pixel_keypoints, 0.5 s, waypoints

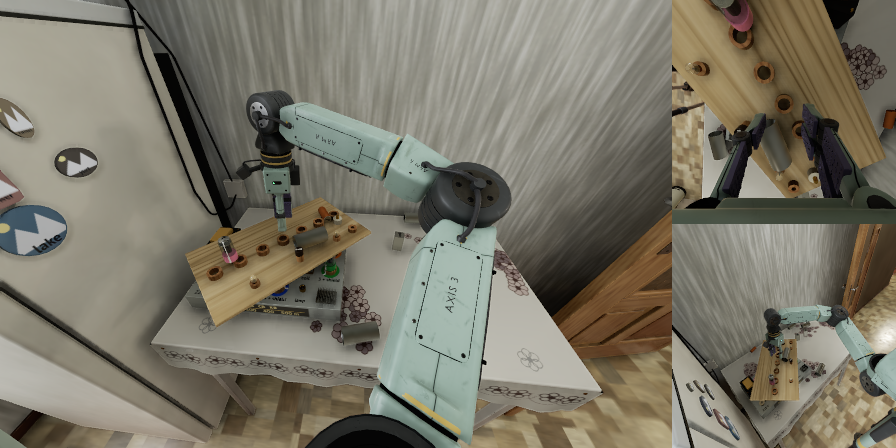R -136 -15 569, -7 79 61, -14 -61 78, 46. Base. Head 20 38. Camera 564, 0 -79 -62

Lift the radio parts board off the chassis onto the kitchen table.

R435430507445505511442483505 B500500501
